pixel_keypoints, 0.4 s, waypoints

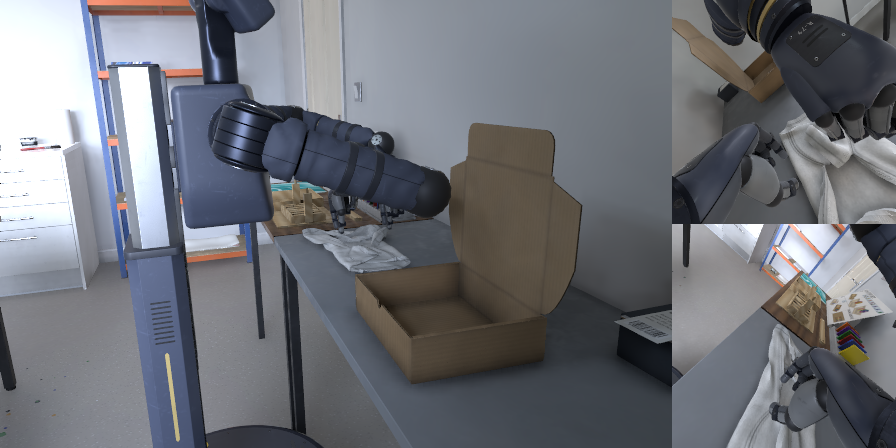R 7 5 1370, 4 96 28, -27 -26 93, 18, tips 15 23 124, 15 70 125, 7 43 74, -10 40 66, -21 39 59. L 136 -5 1391, 3 97 25, -18 -24 95, 18, tips 15 -24 124, 15 -70 125, 7 -44 74, -10 -41 65, -21 -39 60. Base. Camera 433, -4 -97 -25

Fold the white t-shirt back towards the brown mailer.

R517452438522526434516519441t501499500i500501500m500500500r500500500l500500500 L555446440552512445559519438t500501500i500499501m500500500r500500500l500500500
